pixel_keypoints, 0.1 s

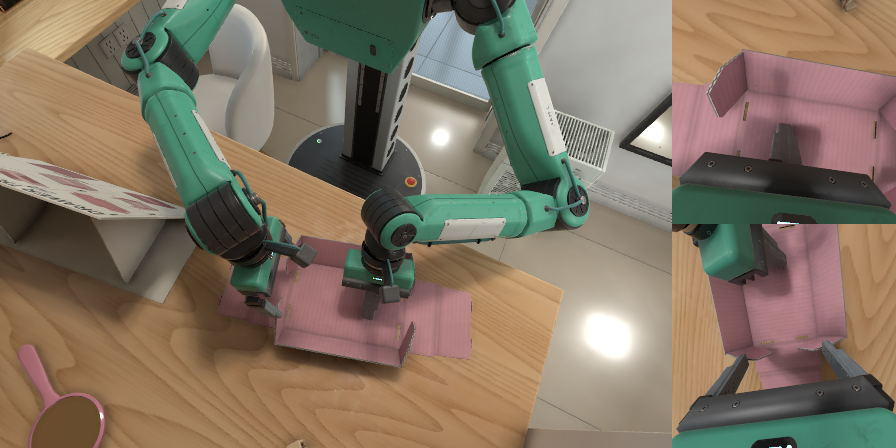R -92 93 655, 23 48 85, -15 88 -45, 108. L 60 157 695, -10 79 60, -98 -18 7, 0. Base. Camera 707, 2 -46 -89

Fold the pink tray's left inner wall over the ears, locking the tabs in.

R418538510453538502439628516 L542561515525629515536632515 B500500500
